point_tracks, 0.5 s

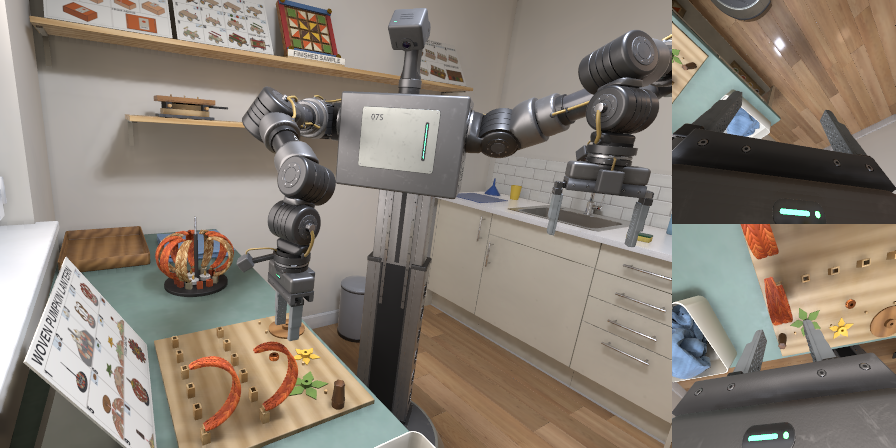R -96 198 743, -10 97 24, -50 -26 82, 53. L 447 16 672, -7 96 25, 92 16 -35, 110. Base. Camera 598, 7 -96 -25
0: (290.0, 266.9, 0.714)
1: (293.6, 334.0, 0.713)
2: (278.7, 316.1, 0.773)
10: (606.5, 163.8, 0.641)
11: (633.4, 238.7, 0.649)
12: (548.0, 226.3, 0.694)
base: (0.000, 0.000, 0.000)

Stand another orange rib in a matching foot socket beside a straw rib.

0: (289.3, 295.9, 0.727)
1: (293.0, 361.8, 0.726)
2: (278.1, 342.2, 0.786)
10: (606.1, 163.8, 0.641)
11: (633.1, 238.7, 0.649)
12: (547.7, 226.3, 0.694)
